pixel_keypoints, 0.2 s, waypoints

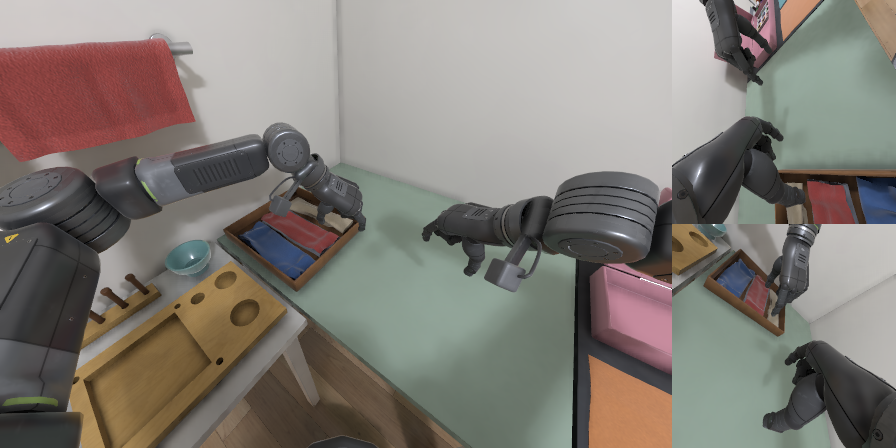R 213 55 431, 13 59 79, -58 -60 55, 55, tips 15 -1 124, 15 94 125, 6 44 74, -10 40 66, -21 39 59. L 13 -1 528, -1 50 87, -98 -18 10, 55, tips 15 1 125, 15 -94 125, 6 -44 74, -10 -40 66, -22 -39 60. Base. Head 12 32. Camera 1261, -4 -75 -66

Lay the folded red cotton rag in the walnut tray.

R675497416662578434626538434t500500500i500500500m500500500r500500500l499500500 L524451432505500442535505443t500500499i500500500m500500500r500500500l500500500 B500500500 E499499
